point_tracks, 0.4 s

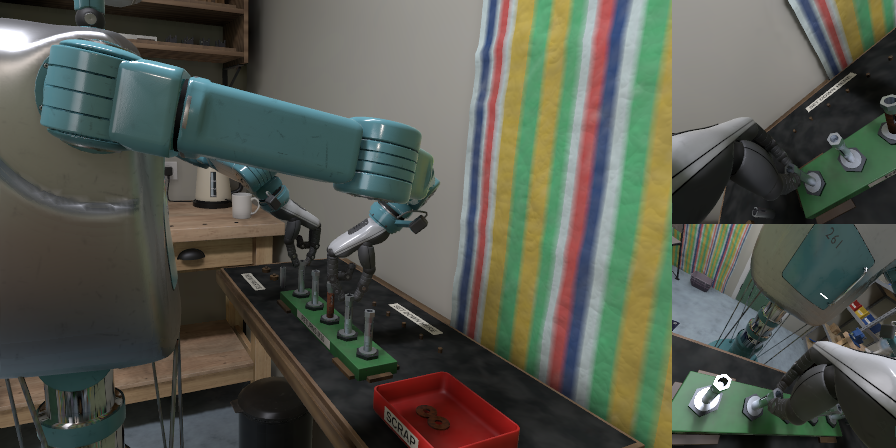R 22 123 893, -3 98 21, -100 -3 2, 4, tips 15 32 124, 16 58 125, 6 44 72. L -72 78 1092, -4 98 21, -84 8 -54, 4, tips 16 -32 124, 16 -59 126, 6 -43 72. Base. Camera 422, 4 -98 -21
0: (349.9, 226.5, 0.868)
1: (354.3, 293.2, 0.893)
2: (340.7, 292.7, 0.894)
3: (0.015, 0.032, 0.124)
4: (0.016, 0.058, 0.125)
5: (0.006, 0.044, 0.072)
10: (302.7, 204.3, 1.067)
11: (296.5, 259.9, 1.086)
12: (306.1, 258.5, 1.098)
13: (0.016, -0.032, 0.124)
14: (0.016, -0.059, 0.126)
15: (0.006, -0.043, 0.072)
base: (0.000, 0.000, 0.000)

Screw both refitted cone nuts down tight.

0: (350.2, 226.5, 0.869)
1: (351.6, 294.7, 0.886)
2: (344.0, 291.5, 0.901)
3: (0.016, 0.042, 0.121)
4: (0.017, 0.049, 0.122)
5: (0.006, 0.044, 0.068)
10: (302.6, 204.5, 1.066)
11: (296.4, 259.0, 1.093)
12: (305.3, 260.0, 1.089)
13: (0.016, -0.042, 0.121)
14: (0.018, -0.049, 0.123)
15: (0.006, -0.044, 0.068)
